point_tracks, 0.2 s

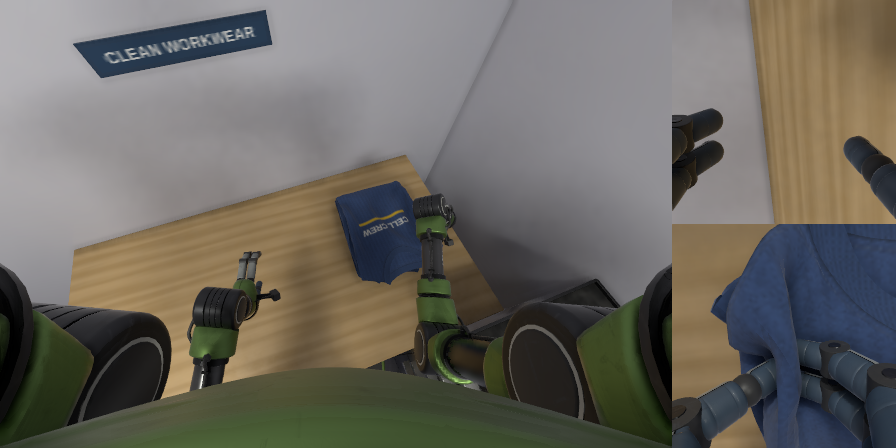R 322 44 923, 0 46 89, -96 26 -14, 1, tips 0 -7 140, 12 11 144, -12 11 144. L -218 128 722, -3 -41 91, 2 91 41, 79, tips 0 49 146, 12 -47 146, -12 -47 147. Base. Head 0 62. Camera 920, 0 -47 -88
0: (439.5, 219.3, 0.817)
1: (430.1, 234.9, 0.924)
2: (424.7, 236.4, 0.921)
3: (0.000, -0.007, 0.140)
4: (0.012, 0.011, 0.144)
5: (-0.012, 0.011, 0.144)
10: (242.6, 299.5, 0.613)
11: (257.8, 284.7, 0.743)
12: (252.5, 254.3, 0.702)
13: (0.000, 0.049, 0.146)
14: (0.012, -0.047, 0.146)
15: (-0.012, -0.047, 0.147)
base: (0.000, 0.000, 0.000)
head: (0.000, 1.083)

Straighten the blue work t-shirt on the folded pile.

0: (439.4, 219.4, 0.817)
1: (430.0, 235.1, 0.924)
2: (424.8, 236.6, 0.922)
3: (0.000, 0.009, 0.132)
4: (0.012, -0.004, 0.137)
5: (-0.012, -0.004, 0.138)
10: (242.7, 299.5, 0.613)
11: (257.8, 284.7, 0.743)
12: (252.6, 254.1, 0.702)
13: (0.000, 0.048, 0.146)
head: (-0.001, 1.083)
